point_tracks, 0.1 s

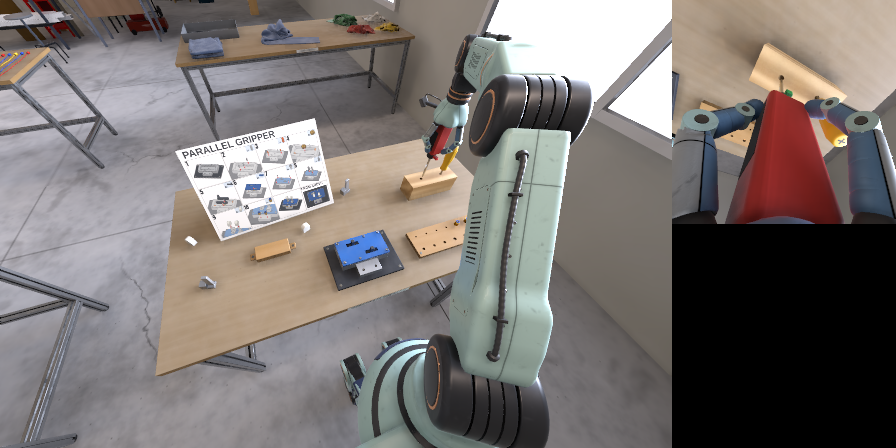R 328 -252 731, 0 57 82, 95 -26 18, 42, tips 0 -30 146, 26 17 147, -22 13 146. Base. Camera 658, 0 -58 -81
0: (451.5, 109.5, 0.632)
1: (427.5, 147.7, 0.725)
2: (443.9, 144.0, 0.736)
3: (0.000, -0.030, 0.146)
4: (0.026, 0.017, 0.147)
5: (-0.022, 0.013, 0.146)
base: (0.000, 0.000, 0.000)

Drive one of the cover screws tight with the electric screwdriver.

0: (450.1, 107.6, 0.609)
1: (427.6, 146.8, 0.703)
2: (440.5, 143.9, 0.712)
3: (0.000, 0.011, 0.122)
4: (-0.020, -0.013, 0.106)
5: (0.019, -0.012, 0.109)
